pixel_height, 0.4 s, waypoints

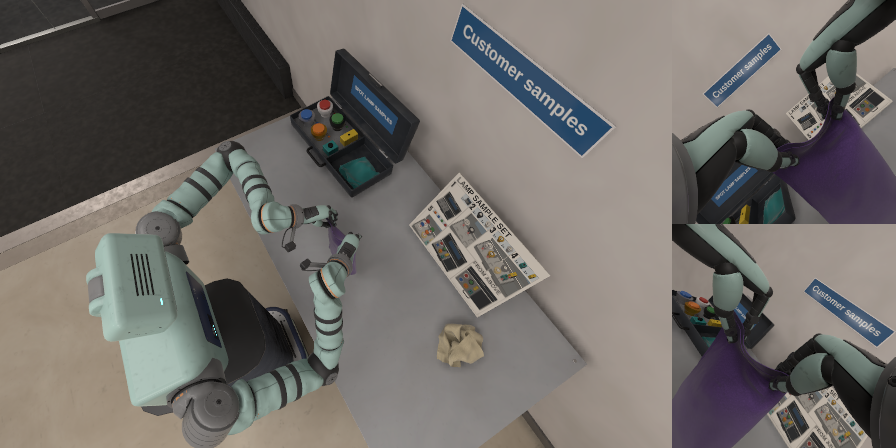R 28 867 360, 12 90 42, 52 -42 74, 0, tips 12 31 106, 17 43 106, 2 43 106. L -25 866 421, 43 90 7, -81 42 -41, 0, tips 13 -31 106, 17 -42 105, 5 -43 107. Base. Camera 1207, -1 90 44, 100 2 0

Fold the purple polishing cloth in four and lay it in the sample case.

R350242340500500500501t503522491i499487495m501494497 L331222341t502479492i499513494m499507496 B529621531
